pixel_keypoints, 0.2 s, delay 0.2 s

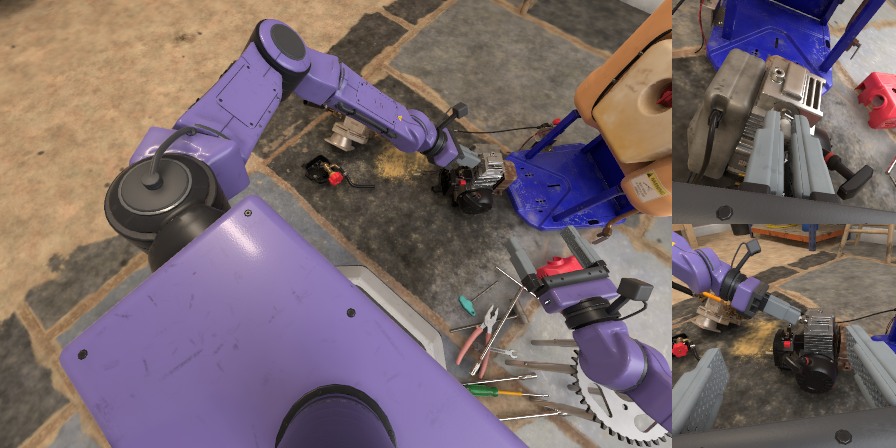R 377 30 530, -15 -82 56, 98 -20 -3, 94. L 351 -166 745, 88 21 43, 7 83 -56, 9. Camera 806, 0 -38 -92

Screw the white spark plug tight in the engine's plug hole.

R743617500 L600380500634408505633398495
